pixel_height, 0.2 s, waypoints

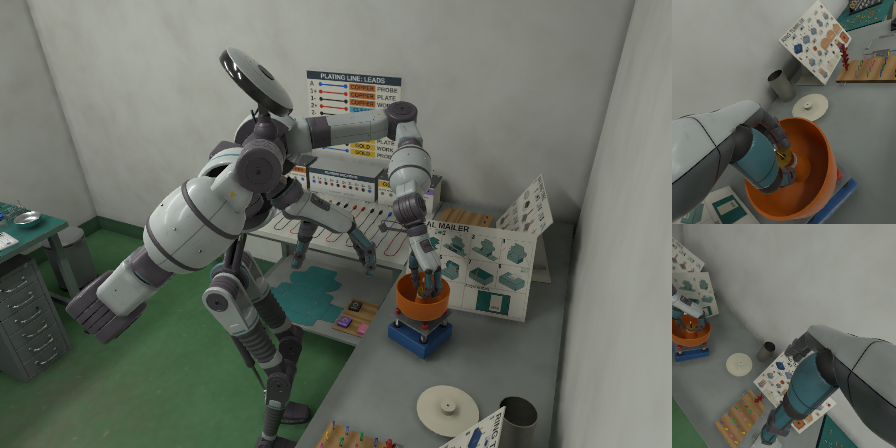R -27 553 790, 1 100 0, 99 -1 -11, 119, tips 21 -14 152, 30 130 154, 6 130 155. L 237 923 1167, -1 100 -1, -49 0 87, 31, tips 22 -32 153, 33 -84 154, 9 -83 154. Base. Camera 1127, -2 51 86, 100 3 0

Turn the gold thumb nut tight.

R330262574t500500500i500500500m500500500 L421288203501457499502t500501501i500500500m500497500 B500500500
